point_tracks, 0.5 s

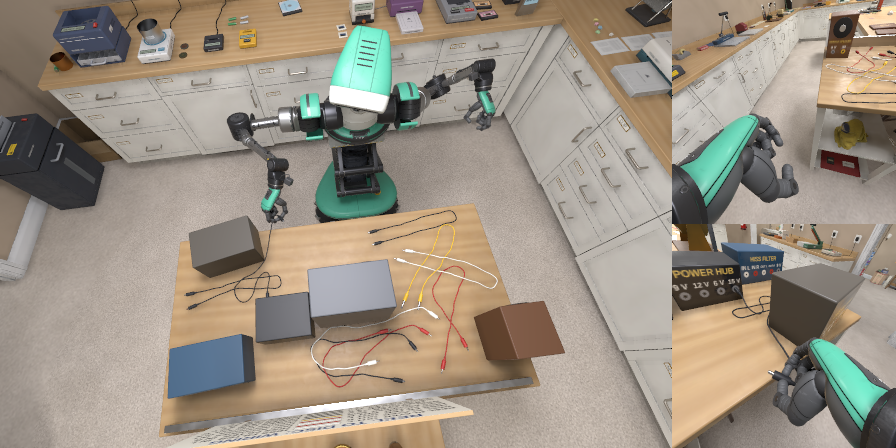R -222 -18 1211, 34 69 64, -76 60 -24, 0, tips 19 36 106, 19 56 108, 7 45 62, -10 42 56, -22 42 51. L 563 -400 1239, -32 66 68, -65 -68 34, 17, tips 17 -24 107, 17 -69 108, 6 -43 74, -10 -40 66, -21 -40 59. Base. Camera 1110, -5 -42 -90
0: (265.4, 196.3, 1.134)
1: (281.9, 217.0, 1.214)
2: (277.9, 220.0, 1.209)
3: (0.019, 0.036, 0.106)
4: (0.019, 0.056, 0.108)
5: (0.007, 0.045, 0.062)
6: (-0.010, 0.042, 0.056)
7: (-0.022, 0.042, 0.051)
10: (491.0, 98.7, 1.157)
11: (467.7, 123.4, 1.245)
12: (475.1, 128.6, 1.233)
13: (0.017, -0.024, 0.107)
14: (0.017, -0.069, 0.108)
15: (0.006, -0.043, 0.074)
16: (-0.010, -0.040, 0.066)
17: (-0.021, -0.040, 0.059)
base: (0.000, 0.000, 0.000)

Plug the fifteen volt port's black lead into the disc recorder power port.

0: (246.1, 188.7, 1.156)
1: (260.9, 211.7, 1.231)
2: (256.4, 213.7, 1.228)
3: (0.021, 0.057, 0.091)
4: (0.024, 0.034, 0.090)
6: (-0.010, 0.044, 0.055)
7: (-0.021, 0.042, 0.051)
10: (491.0, 98.7, 1.157)
11: (467.7, 123.5, 1.245)
12: (475.1, 128.6, 1.233)
13: (0.017, -0.024, 0.106)
16: (-0.010, -0.040, 0.067)
